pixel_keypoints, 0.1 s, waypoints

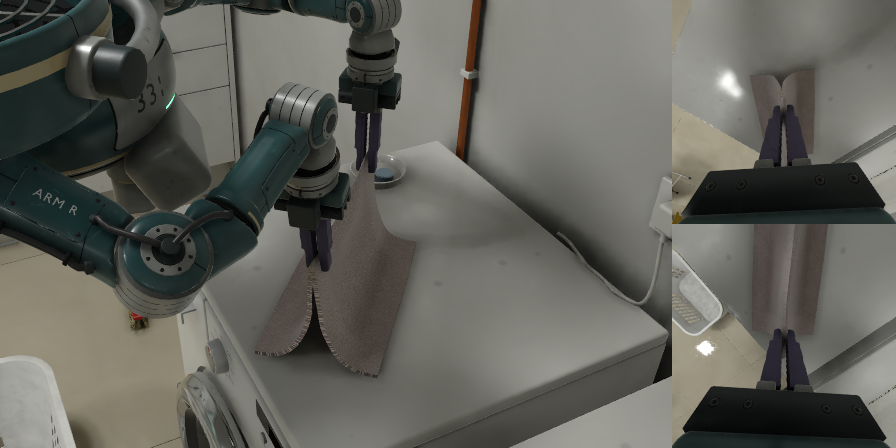R -21 44 995, 5 68 73, 96 16 -22, 5. L 45 -90 1183, -2 84 55, 96 16 -22, 5. Camera 772, 1 -81 -58

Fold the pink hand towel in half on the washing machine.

R445384474447491478469501473 L542245468547368467527361472
